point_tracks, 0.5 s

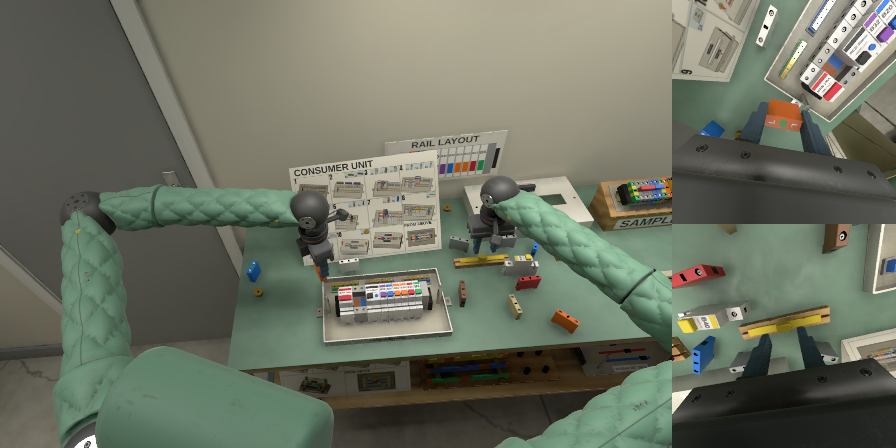R 416 67 1140, 10 68 73, -99 9 4, 37. L -40 107 1058, 9 67 74, 40 65 -64, 44. Camera 992, -10 -67 -73
0: (491.8, 217.7, 1.053)
1: (494.1, 246.2, 1.139)
2: (473.6, 248.0, 1.142)
10: (313.7, 234.2, 0.969)
11: (324.3, 273.4, 1.037)
12: (315.2, 255.7, 1.078)

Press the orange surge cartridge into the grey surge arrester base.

0: (491.5, 217.9, 1.053)
1: (493.9, 246.4, 1.140)
2: (473.4, 248.3, 1.142)
10: (349.3, 248.3, 0.935)
11: (353.7, 287.4, 1.005)
12: (351.8, 269.7, 1.042)
